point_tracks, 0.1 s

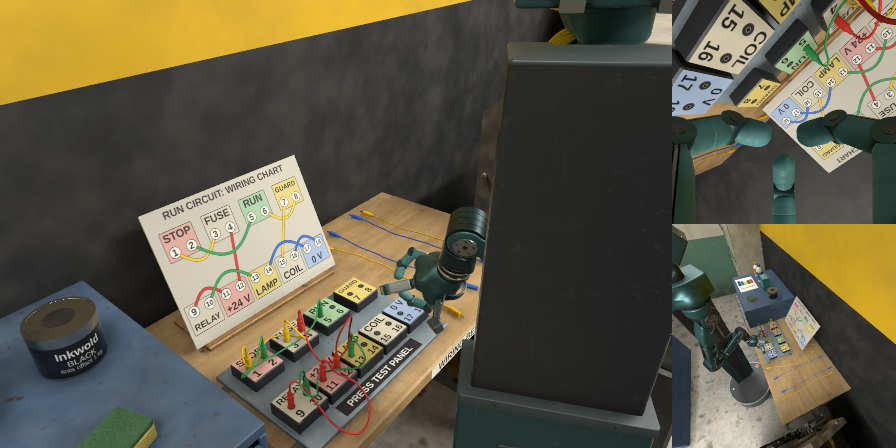R 115 123 1023, -60 24 76, -60 -77 -23, 24, tips 0 -20 137, 17 10 137, -18 10 137. Base. Camera 757, -4 -87 -48
0: (439.0, 275.5, 0.931)
1: (399.4, 293.4, 1.028)
2: (386.8, 276.9, 1.018)
3: (0.000, -0.020, 0.137)
4: (0.017, 0.010, 0.137)
5: (-0.018, 0.010, 0.137)
base: (0.000, 0.000, 0.000)

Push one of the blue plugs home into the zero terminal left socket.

0: (449.2, 261.2, 0.958)
1: (410.5, 285.0, 1.050)
2: (395.6, 273.3, 1.035)
3: (0.000, -0.020, 0.136)
4: (0.018, 0.010, 0.137)
